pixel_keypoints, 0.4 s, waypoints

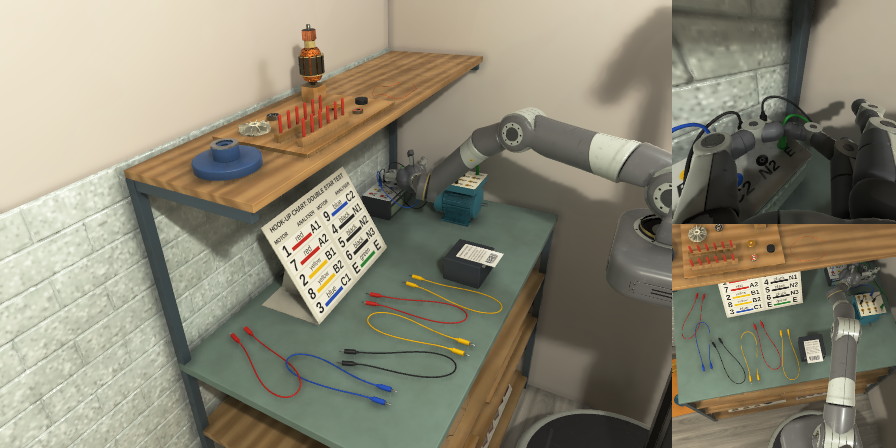R 238 -195 1917, -22 -28 93, 97 -16 17, 0, tips 0 -12 159, 30 97 175, 0 9 161, -30 96 176. Base. Camera 910, -6 -87 -49

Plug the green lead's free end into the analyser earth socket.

R574429499557421498568418500t500487500i500526484m500515498r500528483 B500500500
